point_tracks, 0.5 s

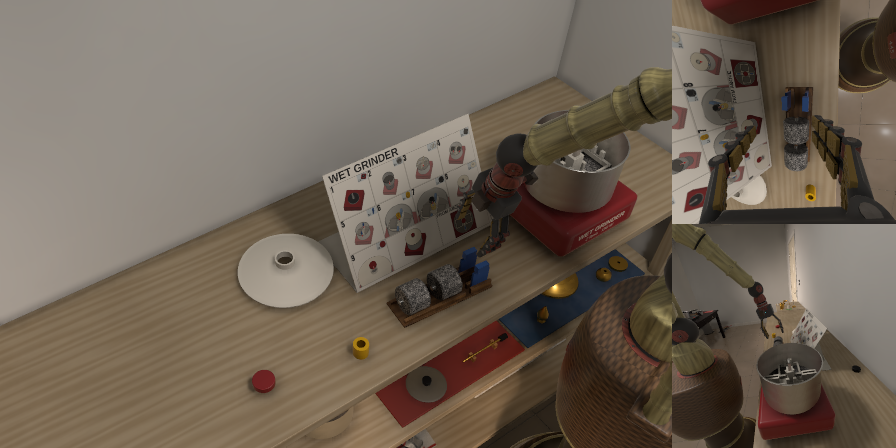R 308 15 1598, -14 53 84, 48 77 -41, 90. Base. Camera 1360, -1 -69 -73
0: (490.7, 200.1, 1.498)
1: (459.8, 211.0, 1.621)
2: (487.5, 249.4, 1.576)
base: (0.000, 0.000, 0.000)

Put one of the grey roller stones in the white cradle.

0: (466.1, 231.6, 1.513)
1: (439.4, 242.0, 1.637)
2: (466.8, 279.8, 1.588)
